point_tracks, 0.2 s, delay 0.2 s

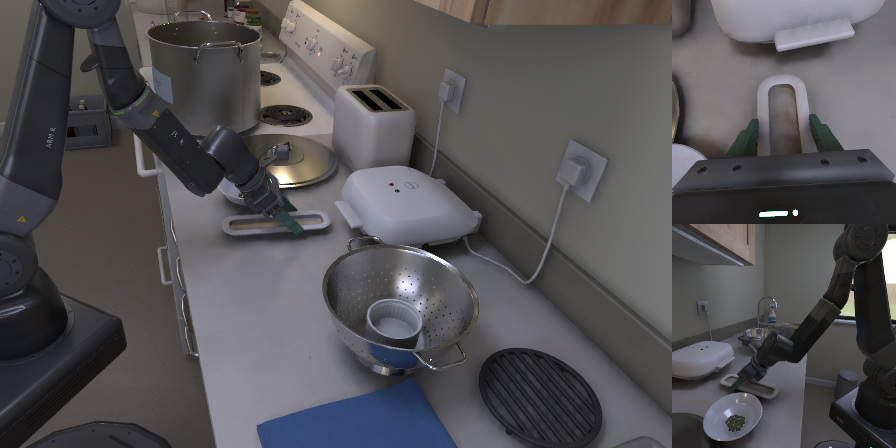R -93 -11 1067, 57 59 57, 24 55 -80, 67. Camera 618, 8 -83 -56
0: (256.6, 183.0, 0.998)
1: (289.5, 207.4, 1.102)
2: (296.1, 228.9, 1.033)

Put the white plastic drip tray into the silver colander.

0: (253.5, 159.1, 0.942)
1: (290.4, 191.1, 1.035)
2: (292.8, 209.3, 0.976)
